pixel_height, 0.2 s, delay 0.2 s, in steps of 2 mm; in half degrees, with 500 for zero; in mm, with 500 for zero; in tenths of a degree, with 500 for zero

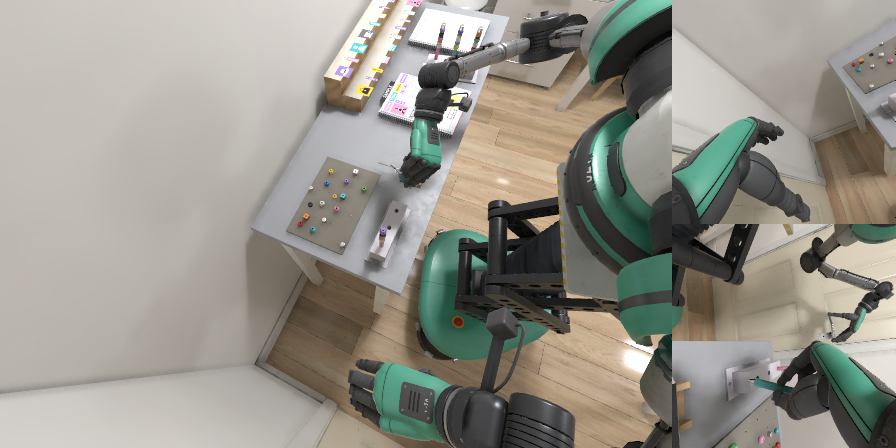R 105 614 368, -51 82 -25, 27 -12 -95, 0, tips 15 36 124, 16 56 125, 7 45 63, -10 42 56, -22 41 51. L 42 521 -37, 0 100 0, 98 0 -22, 96, tips 15 12 123, 21 -106 124, 4 -106 125, -13 -107 122, -28 -104 102. Base. Camera 1537, -9 92 39, 100 10 0

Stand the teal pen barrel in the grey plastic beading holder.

R399195462490480528500t501508497i501492497m500499501r499500500l500500500 B500500500
